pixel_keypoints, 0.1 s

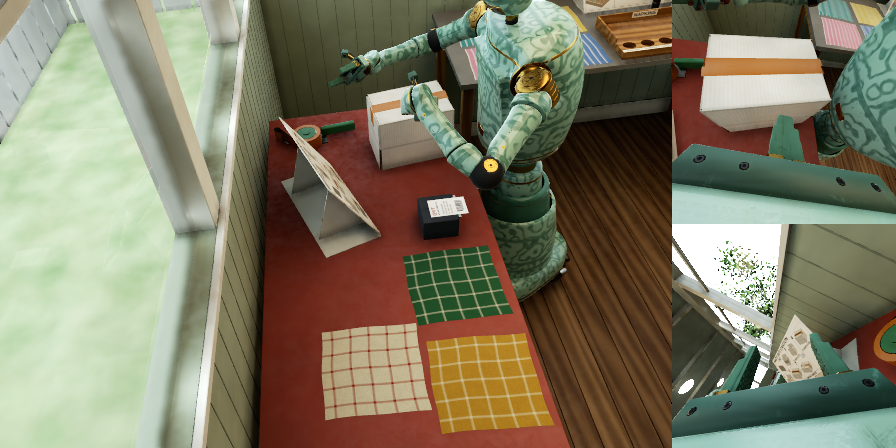R 5 -525 2123, -64 43 -64, -49 42 77, 70. L 271 -361 1891, 18 -3 98, 98 1 -18, 0. Base. Camera 1353, -11 -71 -70

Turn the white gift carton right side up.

R526269508519273505507299502 L582321500 B500500500
